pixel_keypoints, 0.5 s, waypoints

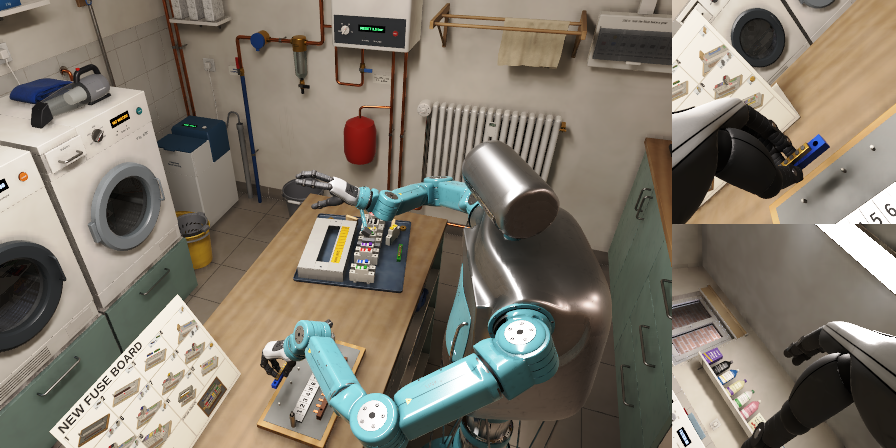R -76 -83 1356, -94 7 33, -31 -57 -76, 96, tips 15 -12 123, 21 106 124, 4 106 125. L -141 383 1285, 2 81 58, 93 20 -31, 7, tips 16 -37 124, 22 -59 125, 4 -59 125. Base. Camera 2014, -3 -81 -58

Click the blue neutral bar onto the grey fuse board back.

R513447500t500500500i500500500m500500500 L446698520452743521444739519t506460477i497527486m500514493 B500500500
